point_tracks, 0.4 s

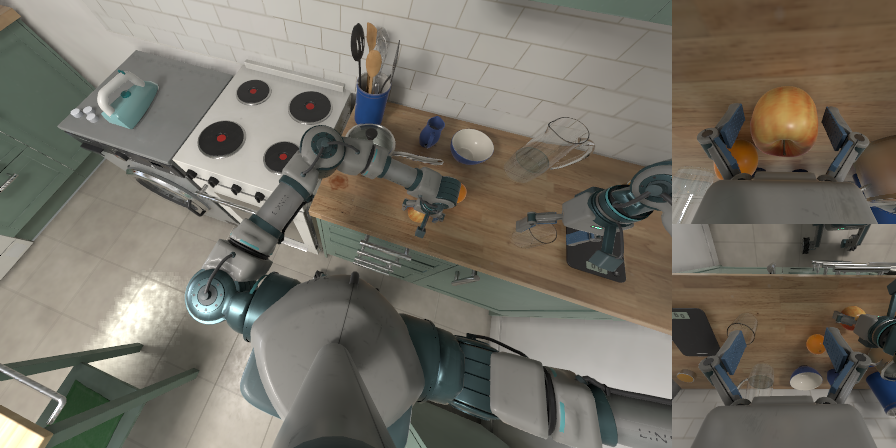R 466 22 504, 0 36 93, -96 -27 11, 96. L 287 -36 771, 8 19 98, -90 -40 16, 96. Base. Head 17 69. Camera 899, 0 -36 -93
0: (600.7, 211.0, 0.392)
1: (569.3, 240.1, 0.498)
2: (515.0, 225.9, 0.510)
10: (429.7, 202.7, 0.654)
11: (402.2, 205.9, 0.780)
12: (434.6, 219.1, 0.762)
base: (0.000, 0.000, 0.000)
head: (0.294, 1.200)

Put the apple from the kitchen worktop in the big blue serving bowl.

0: (600.7, 211.1, 0.392)
1: (569.4, 240.1, 0.498)
2: (515.0, 226.0, 0.510)
10: (429.5, 202.8, 0.653)
11: (407.5, 208.2, 0.777)
12: (428.7, 216.9, 0.765)
